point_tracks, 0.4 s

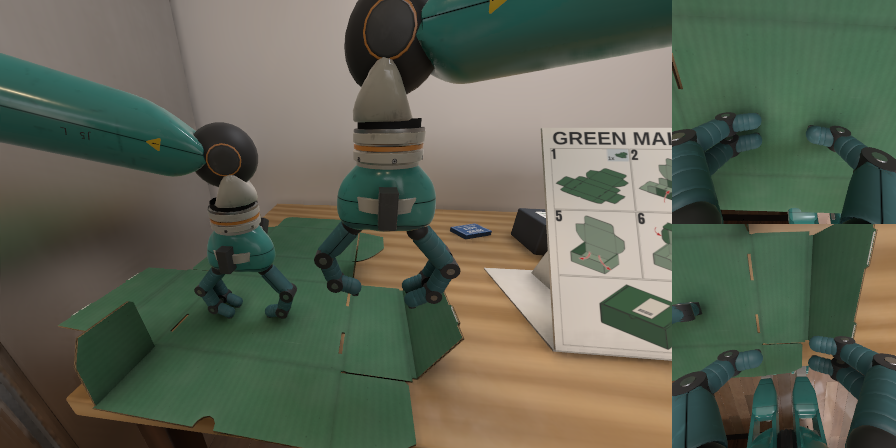R 50 81 271, 3 92 40, 99 2 -13, 45, tips 0 -30 129, 12 33 132, -12 33 133. L -128 137 368, 0 92 40, 99 6 -14, 43, tips 0 31 130, 12 -30 130, -12 -30 130. Base. Head 8 23. Camera 272, 0 -92 -39
0: (384.3, 191.3, 0.224)
1: (350.1, 292.3, 0.276)
2: (408.8, 296.0, 0.267)
3: (0.000, -0.030, 0.129)
4: (0.012, 0.033, 0.132)
5: (-0.012, 0.033, 0.133)
10: (239.5, 243.2, 0.320)
11: (271.3, 314.9, 0.363)
12: (232.5, 310.0, 0.372)
13: (0.000, 0.031, 0.130)
14: (0.012, -0.030, 0.130)
15: (-0.012, -0.030, 0.130)
base: (0.000, 0.000, 0.000)
head: (0.139, 0.401)

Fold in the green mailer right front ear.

0: (441.0, 259.8, 0.171)
1: (366.2, 362.3, 0.222)
2: (433.8, 377.6, 0.218)
3: (0.000, -0.029, 0.129)
4: (0.012, 0.030, 0.131)
5: (-0.012, 0.030, 0.131)
10: (239.4, 253.5, 0.326)
11: (272.1, 323.5, 0.368)
12: (231.3, 318.2, 0.378)
13: (0.000, 0.032, 0.132)
14: (0.012, -0.030, 0.133)
15: (-0.012, -0.037, 0.135)
head: (0.137, 0.401)
